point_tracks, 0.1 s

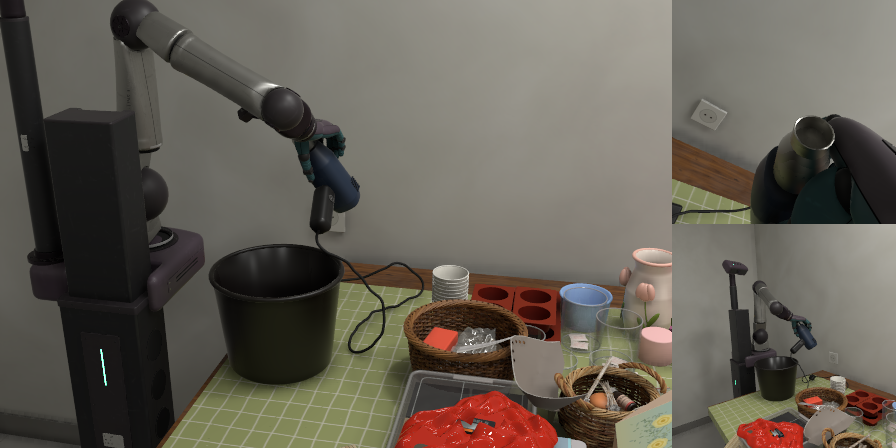R -40 -125 1708, 14 76 63, 38 -63 68, 62, tips 12 6 124, 21 82 125, 4 86 125, -12 85 122, -28 80 109. Camera 865, -2 -93 -36
0: (306.9, 114.4, 1.632)
1: (308.0, 174.7, 1.680)
2: (323.7, 151.8, 1.736)
3: (0.012, 0.006, 0.124)
4: (0.021, 0.082, 0.125)
5: (0.004, 0.086, 0.125)
6: (-0.012, 0.085, 0.122)
7: (-0.028, 0.080, 0.109)

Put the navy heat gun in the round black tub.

0: (281.0, 116.6, 1.584)
1: (281.9, 176.3, 1.638)
2: (296.5, 157.3, 1.684)
3: (0.017, 0.024, 0.123)
4: (0.021, 0.076, 0.125)
5: (0.004, 0.079, 0.124)
6: (-0.012, 0.083, 0.121)
